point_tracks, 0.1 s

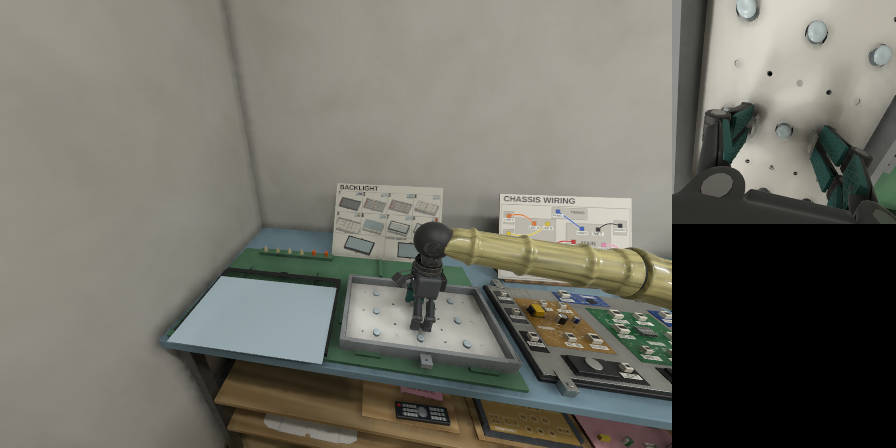R 226 244 621, 1 89 45, 14 -44 88, 84. Base. Head -8 27. Camera 543, 0 -89 -46
0: (423.9, 276.9, 0.567)
1: (420.1, 326.9, 0.575)
2: (413.4, 297.1, 0.667)
base: (0.000, 0.000, 0.000)
head: (-0.135, 0.477)

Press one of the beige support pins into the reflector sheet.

0: (424.0, 276.3, 0.565)
1: (420.1, 326.5, 0.573)
2: (413.5, 296.6, 0.665)
